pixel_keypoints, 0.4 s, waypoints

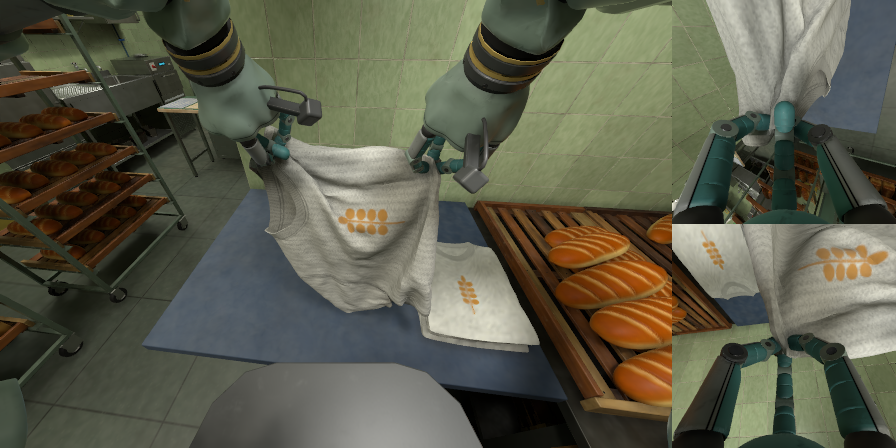R 146 -92 335, 5 28 96, -74 -64 23, 4, tips 0 -10 146, 11 6 146, -6 4 148. L -105 -110 354, 5 28 96, 19 94 -29, 19, tips 0 -3 143, 12 -14 144, 27 16 123. Base. Head 0 42. Camera 652, 0 -74 -67

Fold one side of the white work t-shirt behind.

R656259382620400414585362440t500530478i464480467m539477460 L382251388428391424426346433t500481483i470524476m501500500 B500500500
